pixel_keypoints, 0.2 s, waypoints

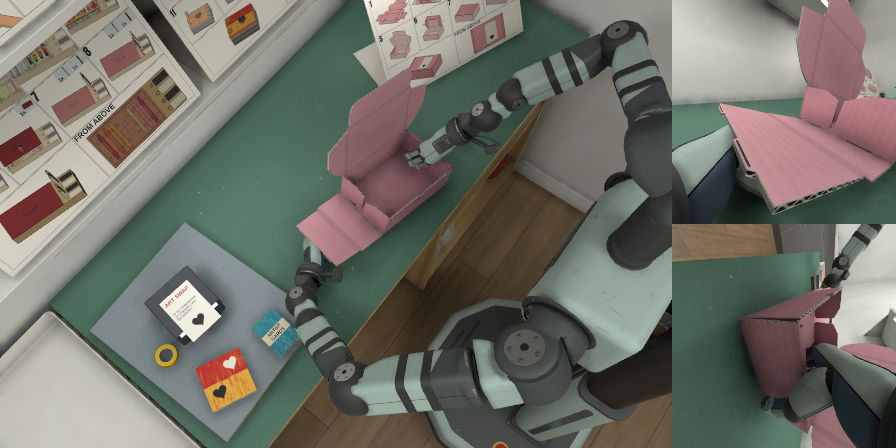R 204 -165 1468, -35 -2 94, -72 65 -25, 32, tips 12 17 104, 18 61 106, 4 62 105, -11 62 102. L 6 27 1408, 70 -29 65, 53 83 -19, 0, tips 18 -37 68, 14 -40 105, 5 -37 62, -9 -34 55. Base. Camera 2119, -4 -40 -92

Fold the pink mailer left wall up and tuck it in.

R614380464597378468579400466t500500500i500500500m500499500r500500500 L464540500t500500500i499499501m500501501r500500500 B500500500
